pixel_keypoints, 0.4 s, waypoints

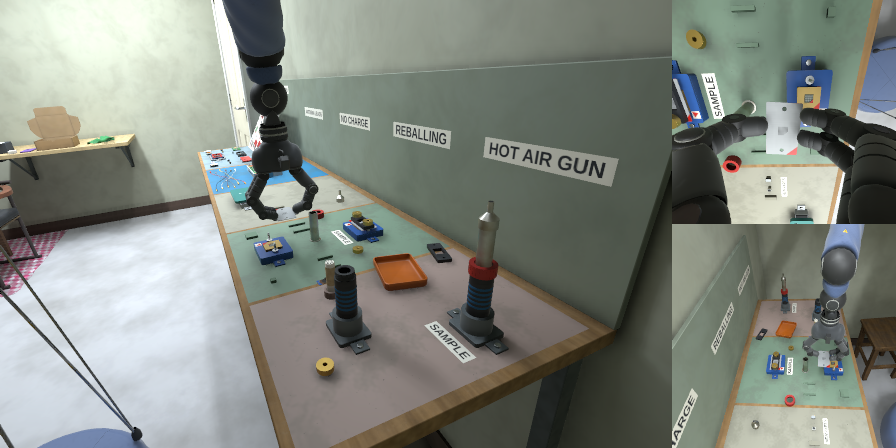R -121 -22 822, 7 91 40, -95 18 -25, 36, tips 0 -31 158, 15 28 160, -15 28 160. Base. Camera 383, -6 -92 -39

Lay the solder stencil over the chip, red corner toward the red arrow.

R428442470444513471427519471t500506498i500495498m500495498 B500500500
